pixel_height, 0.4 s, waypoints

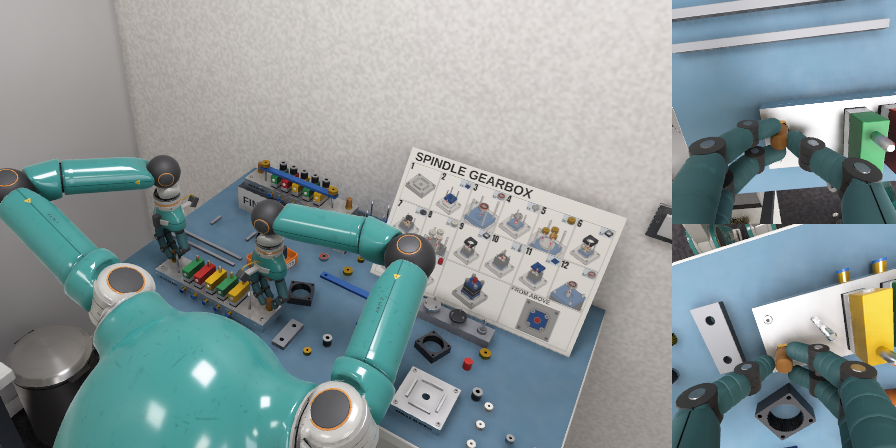R -86 958 933, 0 100 1, -73 0 68, 10, tips 0 -17 145, 12 10 147, -12 11 146. L -328 959 1076, 0 100 0, 76 0 -64, 0, tips 0 9 144, 12 -11 146, -12 -5 145. Base. Camera 1014, 4 62 79, 100 -7 0

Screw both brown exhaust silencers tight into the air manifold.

R269299056500511500490t500525488i500481490m500482491 L174251056500500500499t500479489i500520491m500513493 B500500500
